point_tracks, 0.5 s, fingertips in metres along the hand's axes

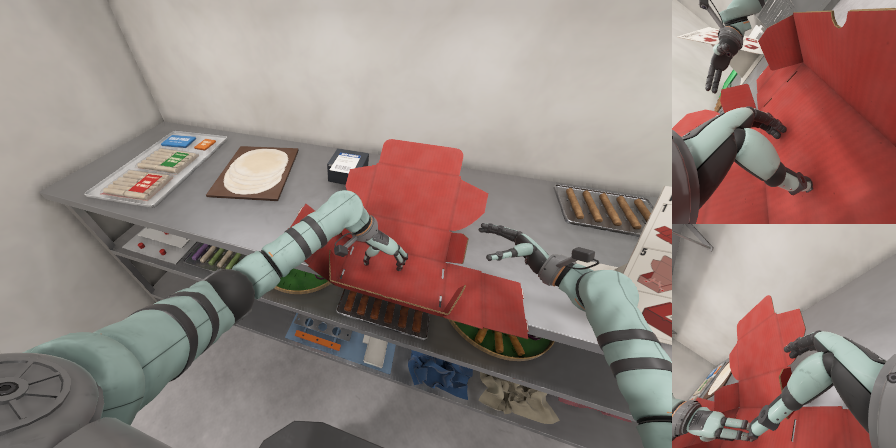R 335 35 610, -94 -13 31, 33 -54 77, 81, tips 10 -19 100, 18 89 104, 3 90 105. L 120 103 700, 4 67 74, -99 -9 14, 68, tips 12 2 104, 18 -79 105, 4 -79 105. Base. Head 19 41. Camera 1441, -2 -71 -70
0: (550.0, 247.4, 0.574)
1: (488.5, 253.0, 0.571)
2: (484.1, 226.2, 0.649)
3 thumb: (0.010, -0.019, 0.100)
4 index: (0.018, 0.089, 0.104)
5 middle: (0.003, 0.090, 0.105)
10: (386.8, 233.0, 0.611)
11: (364.8, 261.4, 0.706)
12: (399.7, 265.3, 0.694)
13 thumb: (0.012, 0.002, 0.104)
14 index: (0.018, -0.079, 0.105)
15 middle: (0.004, -0.079, 0.105)
base: (0.000, 0.000, 0.000)
head: (0.331, 0.719)

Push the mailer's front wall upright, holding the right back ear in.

0: (513.6, 244.3, 0.610)
1: (455.5, 249.1, 0.608)
2: (455.3, 224.6, 0.686)
10: (386.0, 235.7, 0.618)
11: (364.3, 263.5, 0.712)
12: (398.0, 267.5, 0.701)
13 thumb: (0.013, -0.001, 0.105)
14 index: (0.018, -0.077, 0.105)
head: (0.328, 0.720)
